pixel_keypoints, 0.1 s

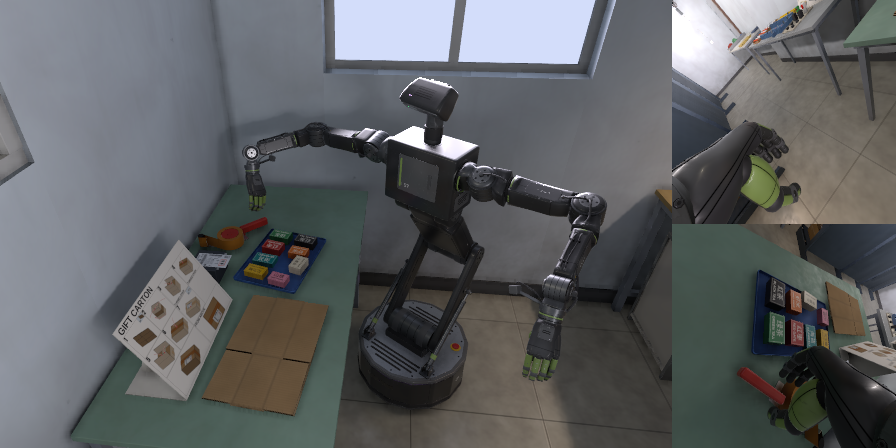R -349 -89 1979, -32 71 63, 53 68 -50, 44, tips 15 17 124, 21 77 125, 4 76 125, -12 77 122, -27 79 109. L 521 380 1232, 2 83 56, 47 -50 73, 46, tips 15 -16 124, 21 -78 125, 4 -78 125, -13 -77 121, -27 -79 109. Base. Camera 1177, -1 -82 -57

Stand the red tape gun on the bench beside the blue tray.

R423440501415466500419478503t500500500i500500500m500500500r500500500l500501500 L701662500693698498689720503t500500500i500500499m500500500r500500500l500501499 B500500500
